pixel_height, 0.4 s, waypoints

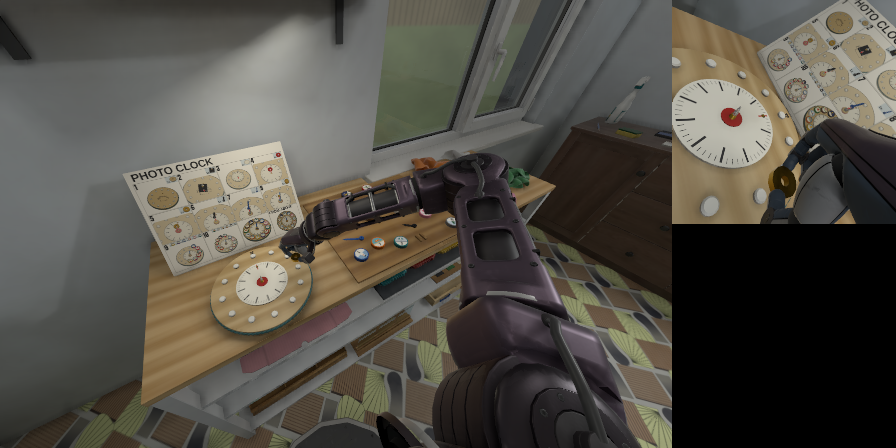R -110 479 387, -2 100 2, -89 -3 46, 12, tips 14 22 91, 15 55 91, 5 38 53, -8 35 48, -18 35 43. Base. Camera 555, 0 67 74, 100 0 0

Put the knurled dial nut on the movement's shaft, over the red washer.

R259271071500465501488t501510496i502489496m500501499r500500500l500501499 B500500500
